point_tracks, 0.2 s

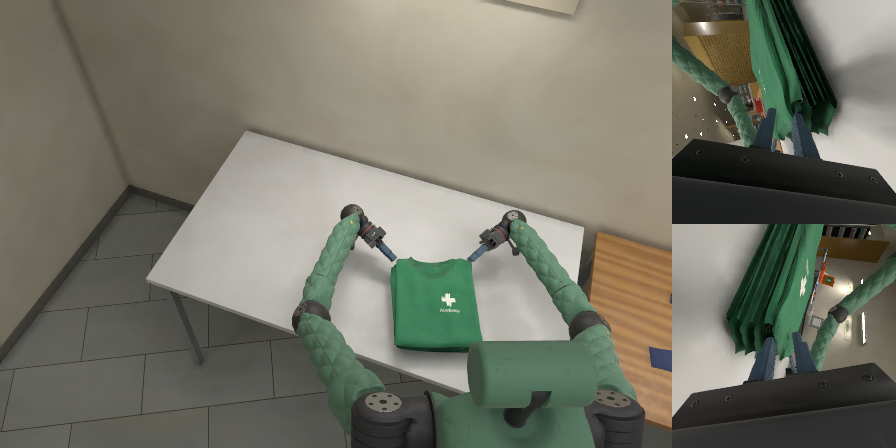R 493 124 2035, -76 63 -12, 3 -16 -99, 25. L 203 121 2028, 69 72 -9, -4 16 99, 24. Base. Camera 2609, 2 -60 -80
0: (495.5, 236.2, 2.050)
1: (469.7, 258.0, 2.057)
2: (473.0, 256.7, 2.013)
10: (368.2, 232.6, 2.039)
11: (390.6, 257.1, 2.050)
12: (392.2, 255.9, 2.006)
base: (0.000, 0.000, 0.000)

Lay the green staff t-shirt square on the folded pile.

0: (498.2, 233.7, 2.049)
1: (472.4, 255.4, 2.057)
2: (475.8, 254.1, 2.013)
10: (365.7, 229.7, 2.039)
11: (388.1, 254.3, 2.049)
12: (389.7, 253.0, 2.006)
